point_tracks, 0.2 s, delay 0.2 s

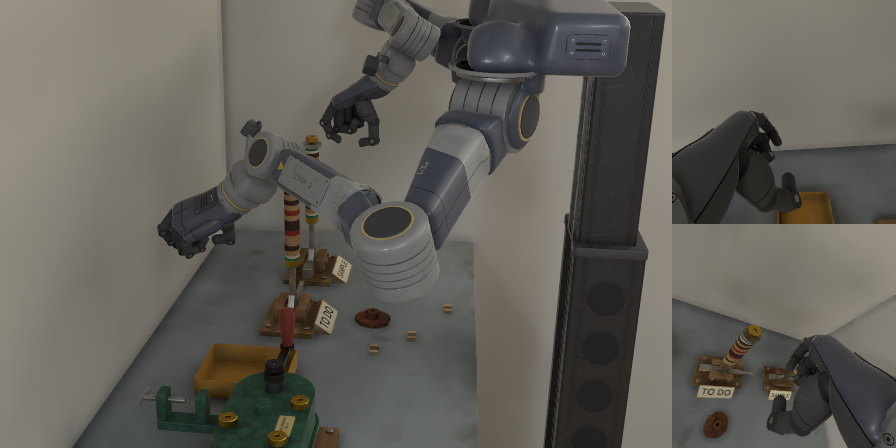R 26 -141 1675, -1 94 34, -86 -18 48, 22, tips 17 21 107, 17 73 107, 6 44 74, -10 40 66, -21 39 59. L -216 34 1447, -9 64 77, 99 -4 15, 24, tips 16 -19 106, 17 -74 108, 7 -43 74, -10 -40 66, -21 -39 59. Base. Camera 782, 1 -94 -34
0: (350.5, 80.0, 1.634)
1: (359.7, 147.2, 1.665)
2: (339.6, 143.9, 1.685)
3: (0.017, 0.021, 0.107)
4: (0.017, 0.073, 0.107)
5: (0.006, 0.044, 0.074)
6: (-0.010, 0.040, 0.066)
7: (-0.021, 0.039, 0.059)
10: (195.5, 194.2, 1.355)
11: (212.0, 244.1, 1.450)
12: (183.7, 245.4, 1.444)
13: (0.016, -0.019, 0.106)
14: (0.017, -0.074, 0.108)
15: (0.007, -0.043, 0.074)
16: (-0.010, -0.040, 0.066)
17: (-0.021, -0.039, 0.059)
base: (0.000, 0.000, 0.000)

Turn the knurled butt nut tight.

0: (356.4, 61.6, 1.646)
1: (365.7, 128.4, 1.678)
2: (345.0, 125.6, 1.696)
3: (0.016, 0.021, 0.107)
4: (0.016, 0.073, 0.107)
10: (195.7, 193.9, 1.356)
11: (212.2, 243.8, 1.451)
12: (183.7, 245.1, 1.445)
13: (0.017, -0.020, 0.106)
14: (0.017, -0.075, 0.108)
16: (-0.010, -0.041, 0.065)
17: (-0.021, -0.039, 0.060)
